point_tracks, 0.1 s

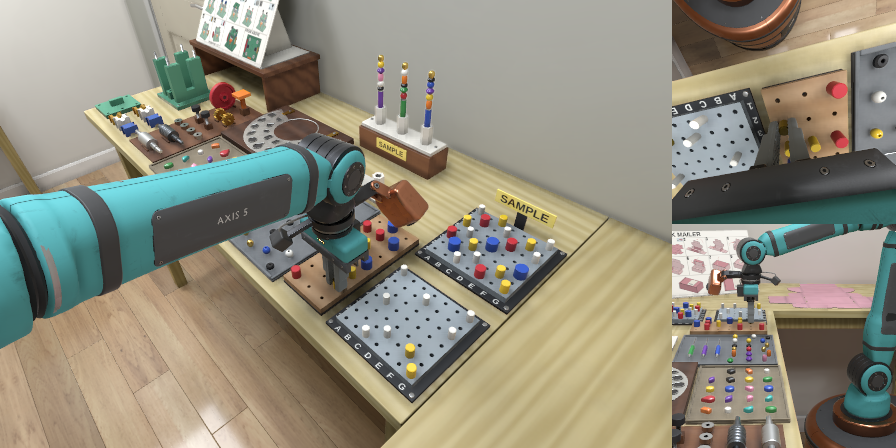R 1 95 735, 5 76 64, -66 -46 60, 13. Camera 565, -6 -76 -65
0: (331.4, 225.5, 0.658)
1: (342.0, 284.2, 0.726)
2: (329.3, 273.8, 0.745)

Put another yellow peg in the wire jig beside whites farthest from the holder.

0: (331.5, 223.8, 0.656)
1: (339.8, 280.7, 0.728)
2: (331.9, 274.3, 0.740)
